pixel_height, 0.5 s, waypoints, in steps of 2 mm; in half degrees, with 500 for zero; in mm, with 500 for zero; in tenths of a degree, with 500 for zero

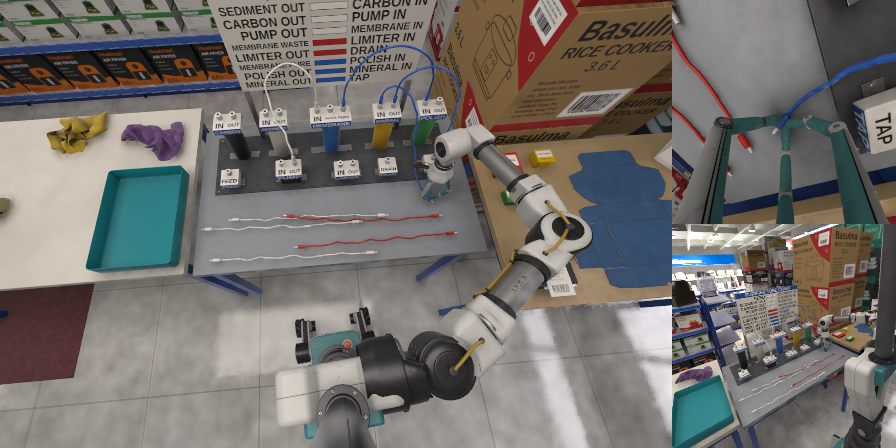R 353 967 485, 7 100 -7, 75 -1 66, 6, tips 0 -11 198, 3 8 197, -5 7 197. Base. Camera 1740, -1 93 36, 100 1 0

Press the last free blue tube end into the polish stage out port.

R428198385471488473504t500516494i484485491m517486491 B500500500
